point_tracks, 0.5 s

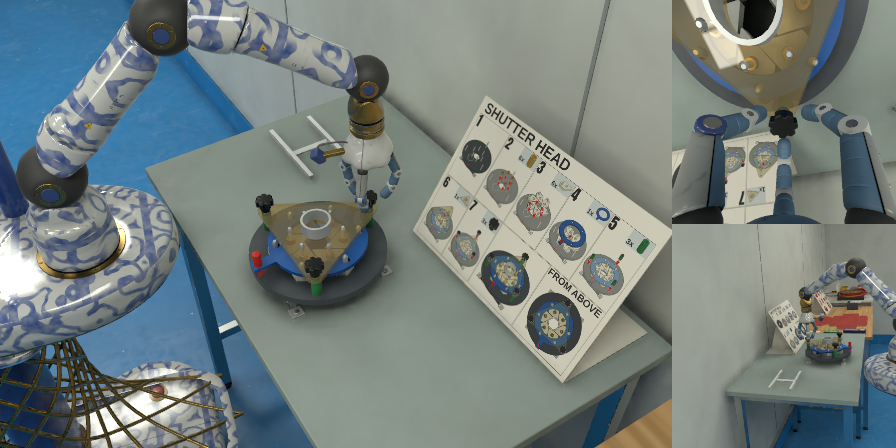R 60 -54 1324, 5 72 69, 25 -68 69, 46, tips 0 -31 147, 27 15 147, -27 16 147. Base. Camera 994, -4 -72 -69
0: (366.3, 142.4, 1.241)
1: (363.4, 205.8, 1.302)
2: (371.0, 182.7, 1.347)
3: (0.000, -0.031, 0.147)
4: (0.027, 0.015, 0.147)
5: (-0.027, 0.016, 0.147)
base: (0.000, 0.000, 0.000)

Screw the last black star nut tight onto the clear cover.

0: (366.5, 142.5, 1.242)
1: (377.8, 199.3, 1.313)
2: (357.5, 189.6, 1.335)
3: (0.000, -0.021, 0.147)
4: (0.017, 0.010, 0.147)
5: (-0.019, 0.011, 0.147)
